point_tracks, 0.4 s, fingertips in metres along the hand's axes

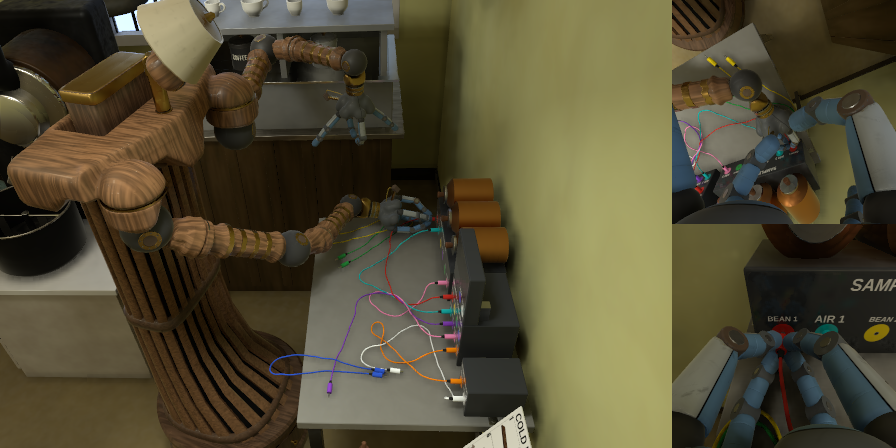R 330 -18 2000, 98 17 8, -16 98 -10, 8, tips 0 -17 179, 13 -1 179, 1 11 179, -16 1 179. L 70 -294 1912, 4 77 64, -29 -60 74, 23, tips 0 21 163, 146 0 157, 0 -22 163, -146 0 158. Base. Camera 1328, -5 -77 -64
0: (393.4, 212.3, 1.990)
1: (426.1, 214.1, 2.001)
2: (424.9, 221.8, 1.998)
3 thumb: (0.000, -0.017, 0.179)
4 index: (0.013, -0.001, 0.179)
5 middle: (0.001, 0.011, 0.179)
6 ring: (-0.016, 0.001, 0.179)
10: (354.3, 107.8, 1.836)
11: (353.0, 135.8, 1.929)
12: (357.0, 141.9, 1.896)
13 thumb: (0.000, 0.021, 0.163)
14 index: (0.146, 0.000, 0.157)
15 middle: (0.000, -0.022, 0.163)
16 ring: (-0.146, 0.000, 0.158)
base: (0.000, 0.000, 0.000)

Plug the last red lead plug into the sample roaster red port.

0: (394.9, 213.5, 1.992)
1: (427.3, 216.4, 2.003)
2: (426.5, 221.8, 2.001)
3 thumb: (0.000, -0.009, 0.175)
4 index: (0.000, 0.000, 0.173)
5 middle: (0.000, -0.001, 0.173)
6 ring: (-0.002, 0.000, 0.173)
10: (354.3, 107.8, 1.836)
11: (353.1, 135.8, 1.929)
12: (357.1, 141.9, 1.897)
14 index: (0.147, 0.000, 0.157)
16 ring: (-0.146, 0.000, 0.157)
